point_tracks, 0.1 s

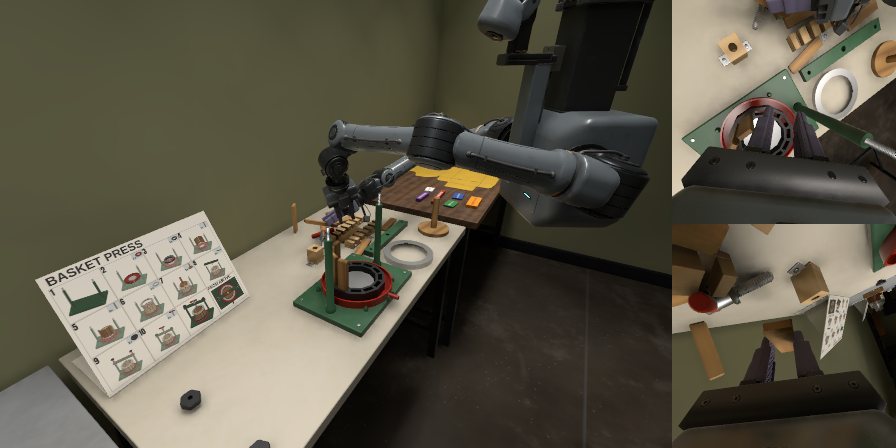R -32 -12 1288, -80 59 -15, 32 21 -92, 29. L 32 -24 1070, 19 70 69, 94 -33 7, 30. Base. Camera 664, -2 -90 -44
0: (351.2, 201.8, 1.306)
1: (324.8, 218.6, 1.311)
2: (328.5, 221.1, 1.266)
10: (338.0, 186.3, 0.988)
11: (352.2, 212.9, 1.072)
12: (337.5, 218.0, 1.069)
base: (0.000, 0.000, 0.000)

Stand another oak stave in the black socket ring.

0: (356.9, 201.3, 1.306)
1: (331.8, 217.9, 1.279)
2: (334.3, 218.8, 1.262)
10: (338.6, 184.1, 0.988)
11: (353.3, 208.3, 1.079)
12: (339.8, 215.2, 1.071)
